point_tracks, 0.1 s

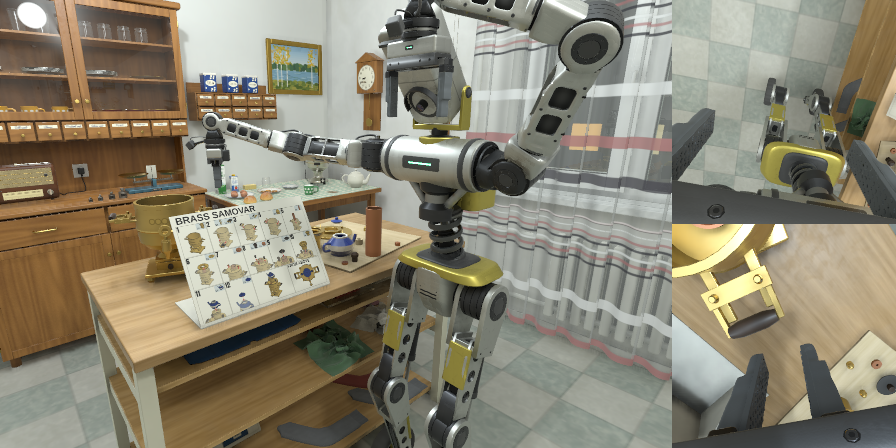R -408 -141 1378, 1 96 27, -18 -26 95, 28. L 149 -212 741, 1 96 27, -62 -21 76, 110. Base. Camera 524, -1 -96 -27
0: (214.3, 147.3, 1.346)
1: (216.7, 183.6, 1.355)
2: (218.2, 181.3, 1.401)
10: (417.6, 39.6, 0.709)
11: (389.5, 109.9, 0.791)
12: (443.4, 109.1, 0.692)
base: (0.000, 0.000, 0.000)

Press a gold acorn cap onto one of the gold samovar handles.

0: (214.6, 147.2, 1.347)
1: (217.0, 183.5, 1.356)
2: (218.4, 181.2, 1.401)
10: (418.1, 39.4, 0.710)
11: (389.9, 109.7, 0.791)
12: (443.9, 108.9, 0.693)
base: (-0.053, 0.000, -0.001)
